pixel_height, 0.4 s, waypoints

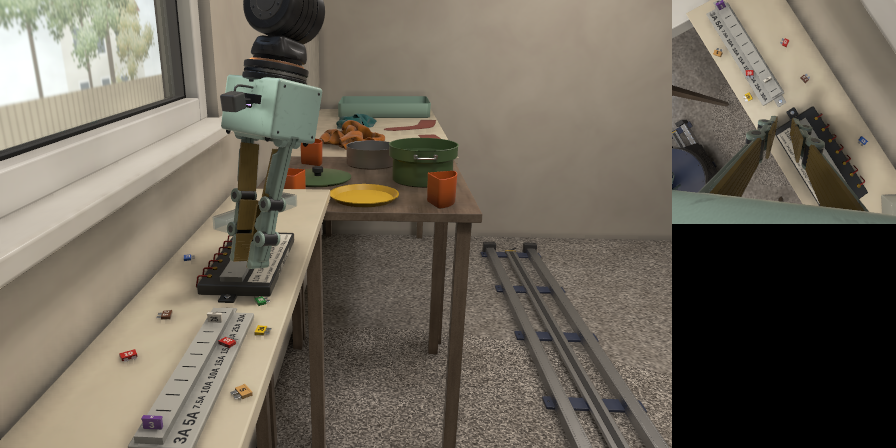R -127 299 760, -17 97 -17, -71 0 70, 28. Camera 376, 0 33 95, 100 1 0

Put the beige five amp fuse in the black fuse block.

R246262074506555489500
